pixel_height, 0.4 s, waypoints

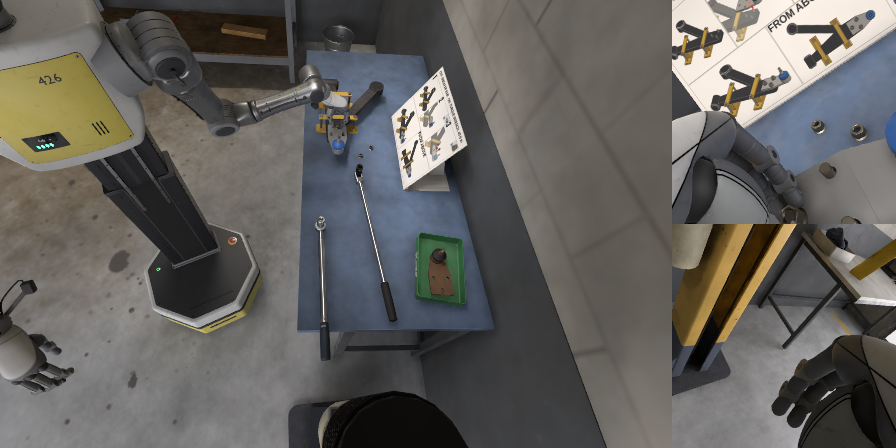R -579 831 88, 0 100 0, 60 0 -80, 43, tips 14 21 134, 25 81 135, 7 80 136, -11 81 131. L 67 931 1007, -1 100 1, -99 -1 -15, 9, tips 16 -37 134, 26 -63 136, 6 -62 134, -11 -46 61. Base. Camera 1025, 6 87 50, 100 -7 0

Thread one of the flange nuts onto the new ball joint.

R059361193500500500501t500499500m500500500r500500500 L336124092498605500491t500491497i499508498m500502499r500500499 B500500500
